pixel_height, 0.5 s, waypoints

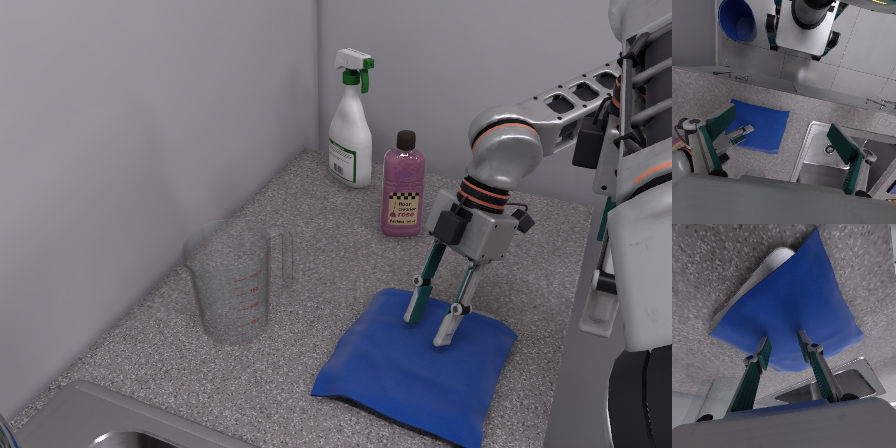R 131 608 685, -31 92 -23, 59 0 -81, 46. L 260 397 504, 0 100 0, -40 0 -92, 144. Camera 660, 0 55 84, 100 0 0

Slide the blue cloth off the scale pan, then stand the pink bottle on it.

R428328037500500500500 L601282263
